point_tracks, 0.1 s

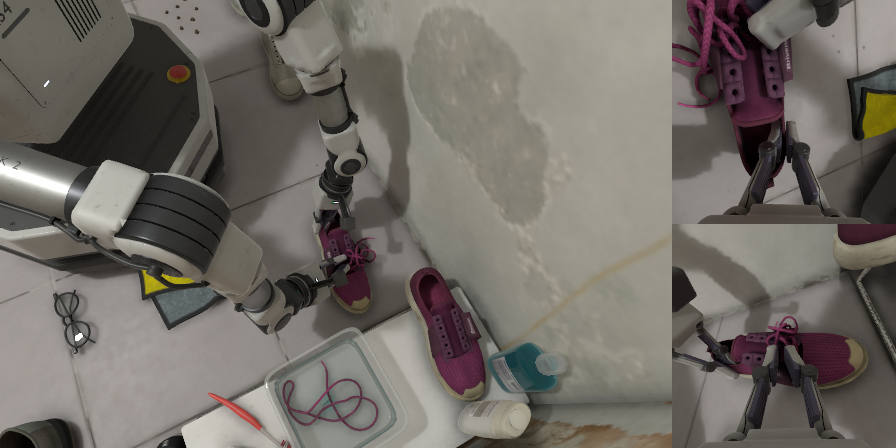R 10 90 899, 58 -26 77, 40 92 1, 15. L -35 5 963, -26 64 73, -93 5 -37, 4. Camera 947, 5 -40 -91
0: (303.9, 286.3, 0.806)
1: (336.6, 257.5, 0.898)
2: (343.1, 272.5, 0.899)
10: (332.8, 188.6, 0.876)
11: (314.5, 225.5, 0.959)
12: (324.5, 225.0, 0.968)

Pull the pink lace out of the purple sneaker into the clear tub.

0: (304.9, 285.9, 0.808)
1: (337.8, 257.2, 0.899)
2: (344.2, 272.1, 0.900)
10: (332.2, 188.6, 0.875)
11: (314.4, 225.6, 0.958)
12: (322.9, 225.4, 0.965)
